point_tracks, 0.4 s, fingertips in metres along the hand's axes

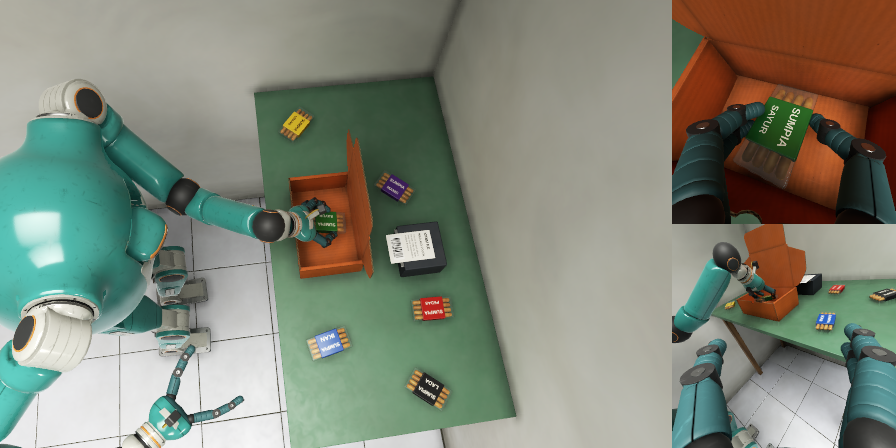R -263 326 1102, 64 -58 50, 69 72 -5, 126, tips 0 -75 146, 12 74 147, -12 74 147. L -23 -6 1335, 53 -4 84, 38 90 -19, 53, tips 0 36 145, 12 -29 146, -12 -39 147. Base. Camera 2116, 5 -34 -94
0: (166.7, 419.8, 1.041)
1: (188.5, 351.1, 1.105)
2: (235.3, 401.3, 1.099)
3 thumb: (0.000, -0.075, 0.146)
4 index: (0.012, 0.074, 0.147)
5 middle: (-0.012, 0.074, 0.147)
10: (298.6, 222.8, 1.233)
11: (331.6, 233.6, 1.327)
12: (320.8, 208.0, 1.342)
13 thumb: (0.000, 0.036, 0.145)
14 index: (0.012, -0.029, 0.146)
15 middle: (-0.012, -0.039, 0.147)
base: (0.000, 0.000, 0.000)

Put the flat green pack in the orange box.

0: (166.7, 419.7, 1.041)
1: (188.4, 351.1, 1.105)
2: (235.3, 401.3, 1.098)
10: (302.0, 227.6, 1.272)
11: (332.3, 235.6, 1.369)
12: (324.1, 216.1, 1.380)
13 thumb: (0.000, 0.032, 0.145)
15 middle: (-0.012, -0.033, 0.146)
